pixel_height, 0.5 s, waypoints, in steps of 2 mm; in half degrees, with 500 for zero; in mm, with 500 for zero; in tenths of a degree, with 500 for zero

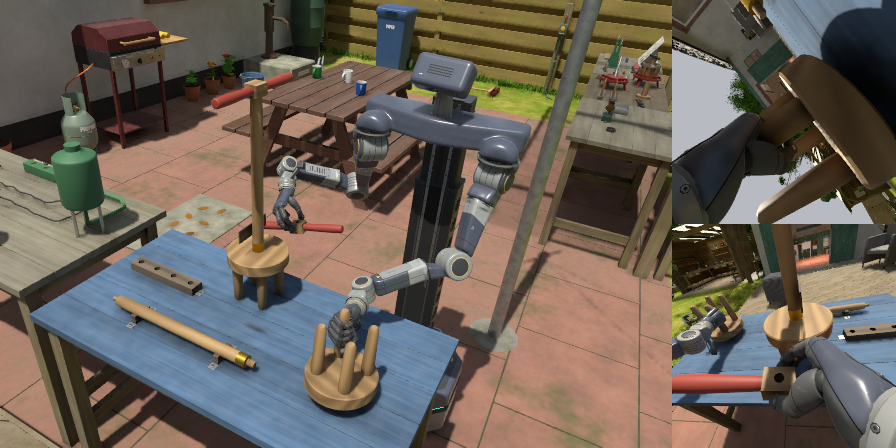R -79 912 1529, 56 67 -49, -66 0 -75, 37, tips 15 19 124, 24 68 126, 6 73 125, -10 43 56, -22 42 51. L 103 962 985, 31 1 -95, 95 -1 31, 0, tips 35 -63 101, 20 -36 70, 6 -34 68, -9 -31 63, -23 -33 63. Base. Camera 1827, 3 51 86, 100 -7 0

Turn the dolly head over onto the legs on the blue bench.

R295223458500500500486t502527492i498485496m500490497r500500500l500500500 L353337449521501534500t500498501i501491487m500491492r499488490l503490483 B500500500
